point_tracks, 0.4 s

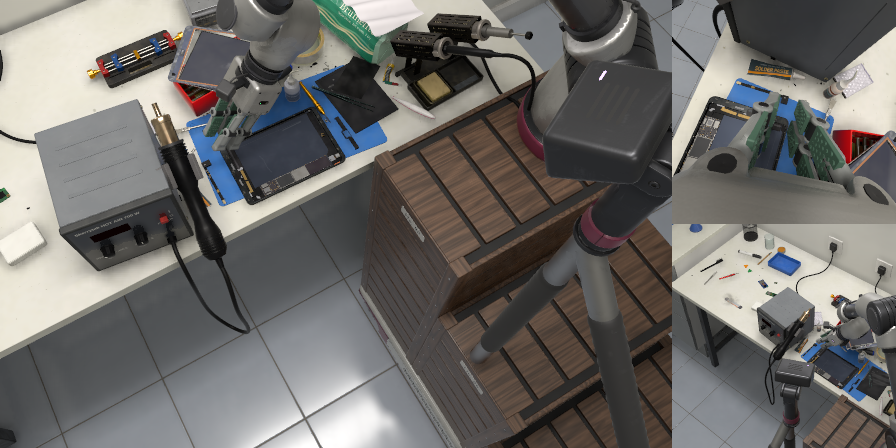R -197 -157 1110, -50 60 62, -51 -78 35, 22. Camera 1821, 0 -40 -91
0: (251.7, 82.9, 1.036)
1: (228.4, 142.3, 1.103)
2: (217.5, 124.7, 1.117)

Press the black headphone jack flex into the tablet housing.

0: (232.3, 98.7, 1.041)
1: (210.1, 156.7, 1.109)
2: (199.7, 138.8, 1.123)
